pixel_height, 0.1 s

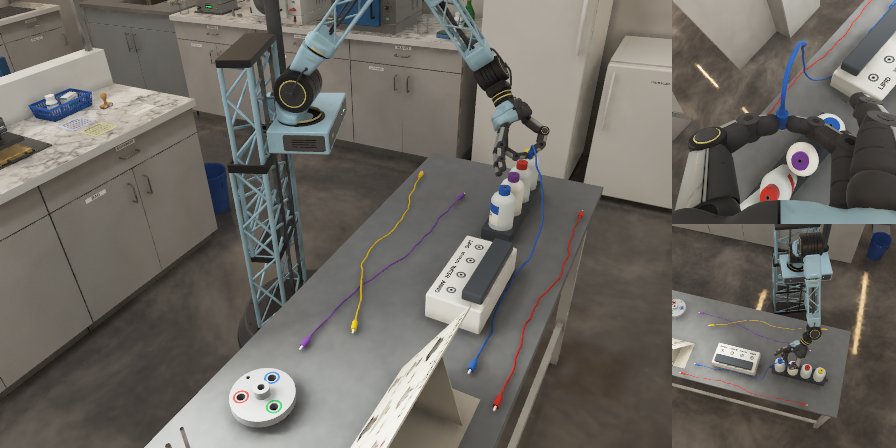R 522 776 1488, 32 69 -65, -95 28 -17, 7, tips 0 -18 158, 30 94 177, 0 12 161, -30 94 176. Base. Camera 1039, -3 55 83, 100 6 0

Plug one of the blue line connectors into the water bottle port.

R523157260486489504493t500520487i500500500m500467474r500500500 B500500500
